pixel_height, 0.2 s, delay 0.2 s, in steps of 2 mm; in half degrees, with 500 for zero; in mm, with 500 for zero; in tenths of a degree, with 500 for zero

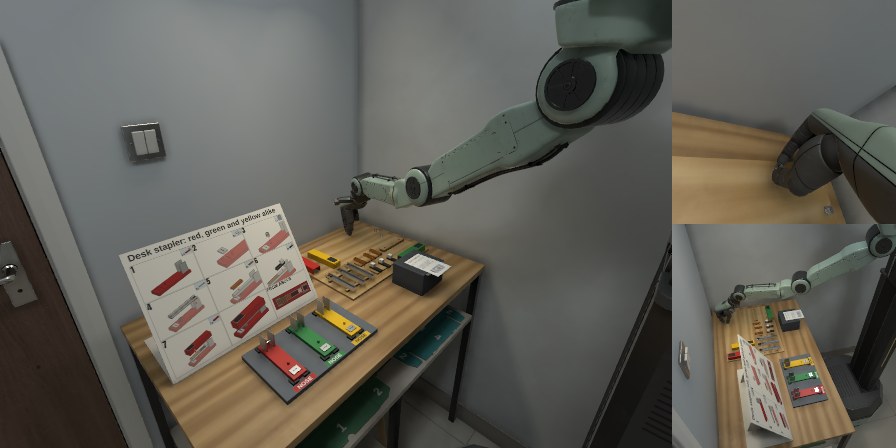R 37 576 1234, 0 100 1, -26 -1 97, 0, tips 20 42 148, 22 69 150, 8 53 82, -13 49 73. Base. Camera 1383, -1 41 91, 100 2 0

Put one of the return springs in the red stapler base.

R347226412500499501500t501506499i501496499m500501498r500501498 B500500500
